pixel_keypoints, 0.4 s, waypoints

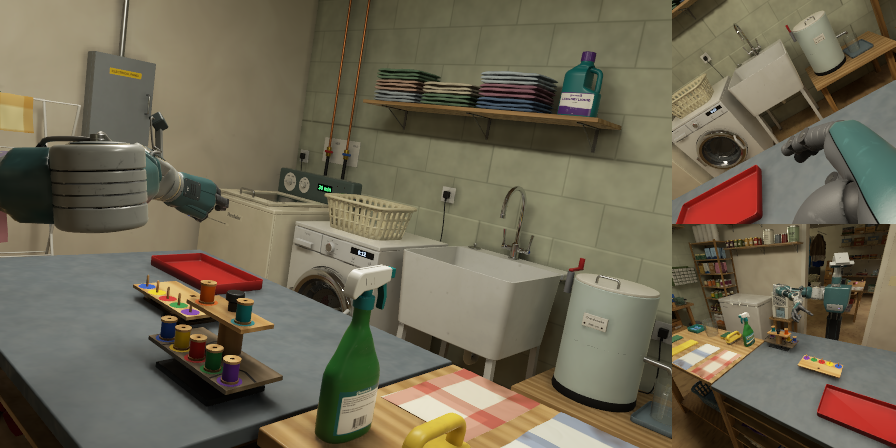R -294 -50 1149, -38 20 91, 93 12 36, 96, tips 15 -11 123, 23 102 125, 6 105 125, -10 40 66, -21 39 60. Base. Camera 454, 15 -98 -15

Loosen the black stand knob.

R358429473343473489385484456t500520501i501479500m500480500r500500500l500500500
